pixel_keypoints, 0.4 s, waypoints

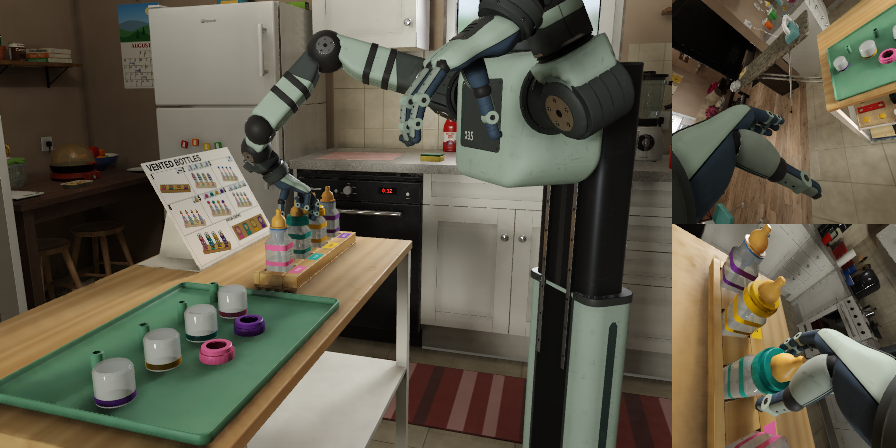R -96 -16 1446, 2 97 22, 92 -11 39, 66, tips 9 1 104, 21 80 106, 6 80 105, -8 35 49. L 121 -96 617, 2 97 23, 96 -7 25, 81, tips 13 10 103, 18 -89 104, 3 -90 105, -11 -90 102. Base. Camera 442, -1 -97 -23

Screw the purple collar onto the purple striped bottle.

R454380469440460461472452479t503495500i499502500m500501500r500499505 L618182501 B500500500
